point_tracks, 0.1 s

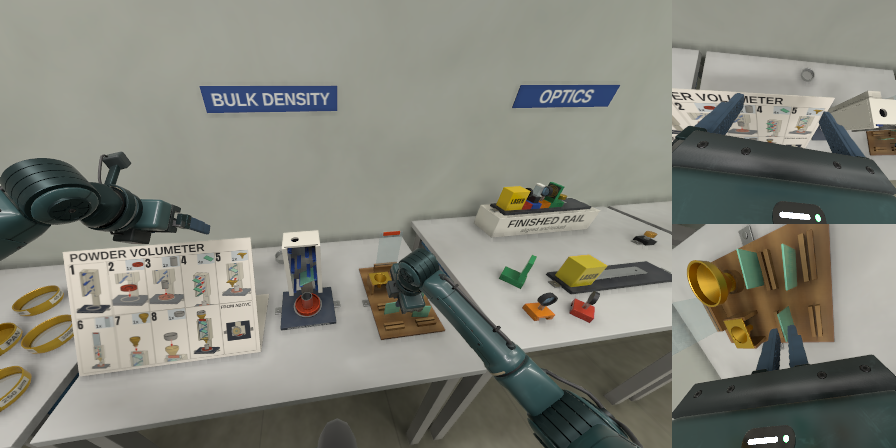R 175 210 623, 4 59 81, 12 80 -59, 12. L -334 9 470, 1 22 97, 100 2 -1, 106. Base. Camera 606, 0 -84 -54
0: (407.5, 282.3, 0.526)
1: (396.1, 292.8, 0.633)
2: (399.5, 304.4, 0.614)
10: (122.8, 211.3, 0.353)
11: (205.8, 227.8, 0.469)
12: (146.3, 226.3, 0.471)
base: (0.000, 0.000, 0.000)

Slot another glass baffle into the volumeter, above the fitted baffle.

0: (418.9, 275.7, 0.542)
1: (407.3, 294.1, 0.638)
2: (410.9, 304.9, 0.615)
10: (122.8, 211.3, 0.353)
11: (205.9, 227.8, 0.469)
12: (146.3, 226.3, 0.471)
